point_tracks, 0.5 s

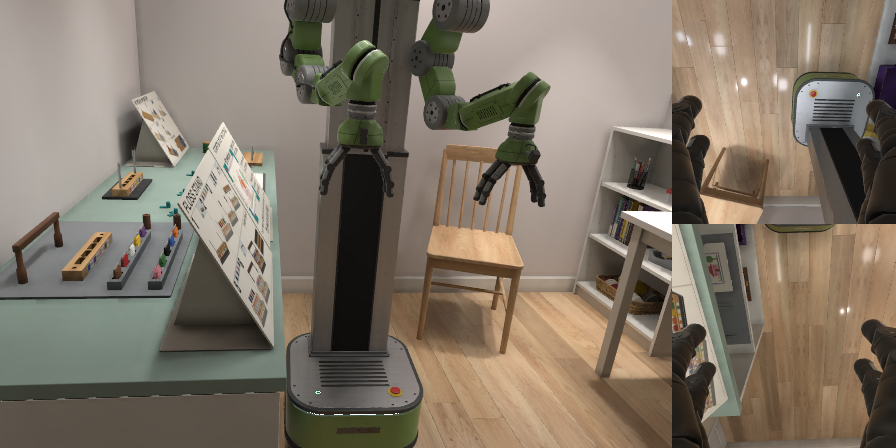R 43 -78 1078, -6 94 33, 99 3 11, 125, tips 18 -71 147, 18 70 147, -18 70 147, -18 -70 147. L 425 -62 1228, -6 94 33, -99 -3 -11, 126, tips 18 74 147, 18 -74 147, -18 -74 147, -18 74 147. Base. Camera 502, 6 -94 -33
0: (359.4, 130.9, 1.039)
1: (321.5, 185.7, 1.071)
2: (388.2, 187.9, 1.086)
3: (0.018, -0.071, 0.147)
4: (0.018, 0.070, 0.147)
5: (-0.018, 0.070, 0.147)
6: (-0.018, -0.070, 0.147)
10: (517.1, 149.3, 1.188)
11: (479.6, 196.9, 1.220)
12: (536.7, 198.7, 1.236)
13: (0.018, 0.074, 0.147)
14: (0.018, -0.074, 0.147)
15: (-0.018, -0.074, 0.147)
16: (-0.018, 0.074, 0.147)
base: (0.000, 0.000, 0.000)

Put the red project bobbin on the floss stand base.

0: (331.7, 112.6, 0.981)
1: (301.5, 171.4, 1.015)
2: (354.9, 173.2, 1.028)
3: (0.018, -0.054, 0.147)
4: (0.018, 0.048, 0.147)
5: (-0.018, 0.048, 0.147)
6: (-0.018, -0.048, 0.147)
10: (517.2, 149.4, 1.188)
11: (479.7, 196.9, 1.220)
12: (536.7, 198.8, 1.236)
